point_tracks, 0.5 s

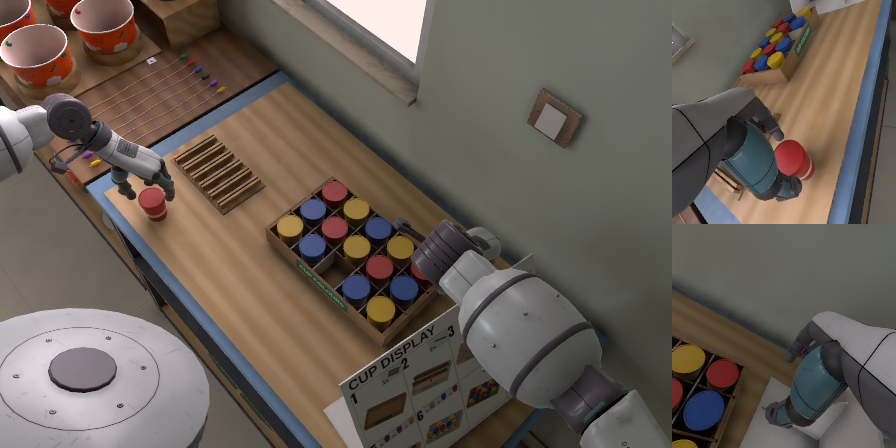R 239 96 1121, -3 55 84, 79 -50 36, 47, tips 21 11 153, 22 104 154, 9 54 93. L -419 -67 1326, -2 54 84, -100 -5 0, 41, tips 22 -15 153, 22 -100 154, 9 -54 93. Camera 1169, 2 -54 -84
0: (474.8, 240.6, 1.021)
1: (447.7, 283.1, 1.109)
2: (472.9, 264.3, 1.133)
3: (0.021, 0.011, 0.153)
4: (0.022, 0.104, 0.154)
5: (0.009, 0.054, 0.093)
10: (134.9, 159.4, 1.225)
11: (135.3, 192.5, 1.326)
12: (162.4, 193.7, 1.326)
13: (0.022, -0.015, 0.153)
14: (0.022, -0.100, 0.154)
15: (0.009, -0.054, 0.093)

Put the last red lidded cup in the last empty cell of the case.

4: (0.022, 0.105, 0.154)
5: (0.009, 0.054, 0.092)
10: (135.6, 161.3, 1.230)
11: (138.4, 194.1, 1.331)
12: (160.6, 195.1, 1.331)
13: (0.021, -0.023, 0.153)
14: (0.022, -0.091, 0.154)
15: (0.009, -0.054, 0.092)
